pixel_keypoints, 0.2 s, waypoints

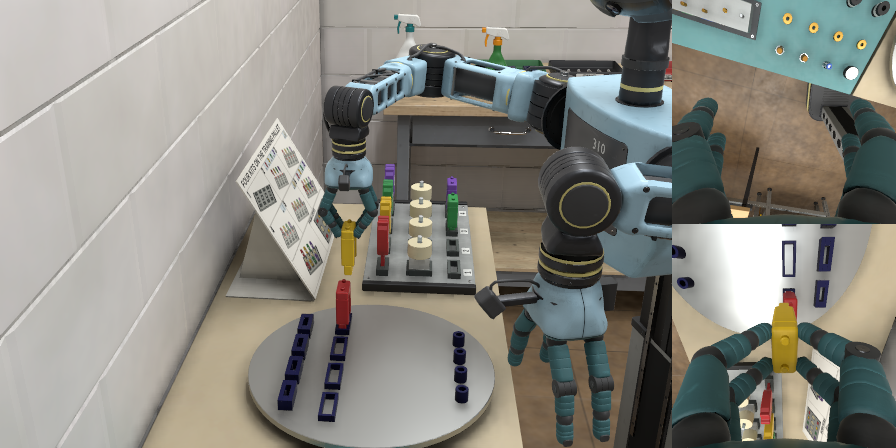R 23 4 1457, 1 92 40, -99 -4 10, 18, tips 19 -16 130, 19 18 131, -19 18 131, -19 -17 131. L 226 170 836, 2 91 42, -16 -41 90, 112, tips 19 66 131, 19 -66 131, -19 -66 131, -19 66 131. Base. Camera 843, -2 -91 -42

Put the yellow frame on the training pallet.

R528391550534481550522479549t500512495i500481492m500481492r500518493 L729592500693691500745804500 B500500500
